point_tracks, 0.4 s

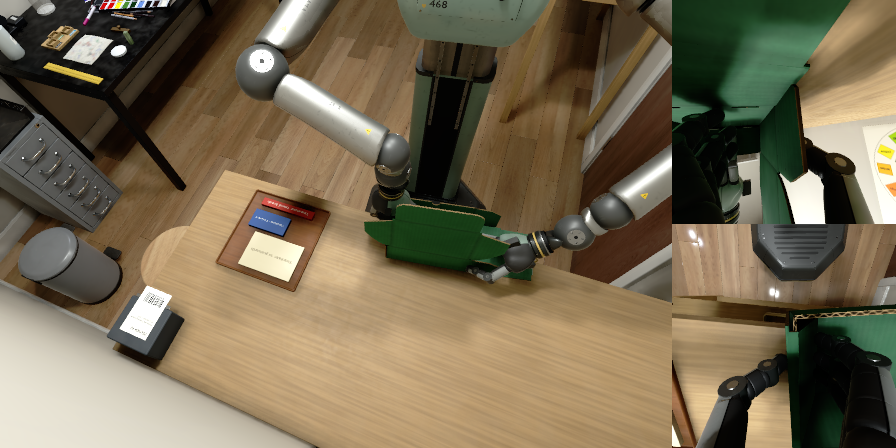R 140 -9 1029, 9 46 88, 97 15 -17, 28, tips 0 -4 143, 23 42 146, 0 42 147, -23 42 147. L 325 106 947, -78 38 49, 0 80 -60, 47, tips 0 3 138, 23 -71 140, 0 -62 147, -23 -62 147. Base. Camera 1774, -9 -47 -88
0: (389.9, 195.9, 0.923)
1: (379.2, 218.3, 1.033)
2: (397.3, 221.0, 1.025)
3: (0.000, -0.004, 0.143)
4: (0.023, 0.042, 0.146)
5: (0.000, 0.042, 0.147)
6: (-0.023, 0.042, 0.147)
10: (519.2, 249.9, 0.888)
11: (471.9, 279.2, 0.927)
12: (466.1, 255.1, 0.968)
13: (0.000, 0.003, 0.138)
14: (0.023, -0.071, 0.140)
15: (0.000, -0.062, 0.147)
16: (-0.023, -0.062, 0.147)
base: (0.000, 0.000, 0.000)

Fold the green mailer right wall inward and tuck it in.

0: (389.8, 196.2, 0.923)
1: (382.7, 219.1, 1.032)
2: (393.6, 220.7, 1.027)
3: (0.000, 0.002, 0.141)
4: (0.023, 0.036, 0.146)
5: (0.000, 0.037, 0.146)
6: (-0.023, 0.037, 0.146)
10: (518.8, 249.8, 0.898)
11: (472.4, 279.2, 0.936)
12: (466.6, 256.5, 0.977)
13: (0.000, 0.001, 0.137)
14: (0.023, -0.070, 0.141)
